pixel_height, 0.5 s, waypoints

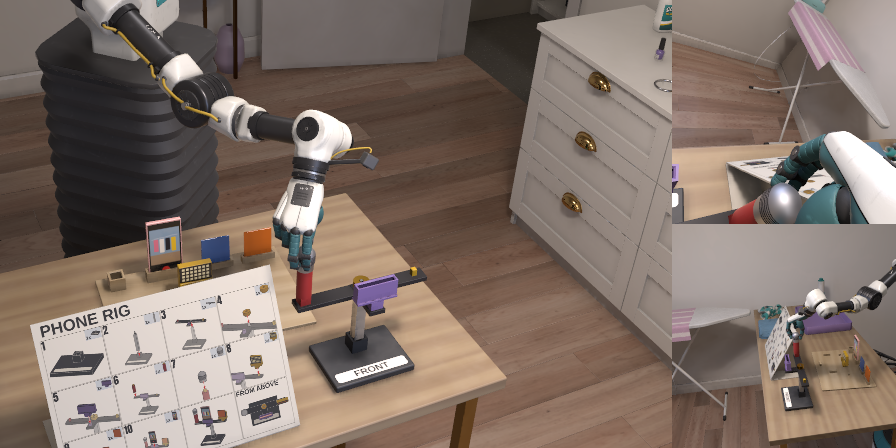R 3 1099 1439, 0 100 -1, -25 0 -97, 28, tips 11 24 124, 24 67 125, 6 68 125, -10 43 56, -22 42 51. Base. Camera 1373, 3 58 81, 100 -5 0

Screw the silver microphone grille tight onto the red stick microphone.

R304256274500500500516t502490500i500510500m500509500r500499502l500499502 B500500500
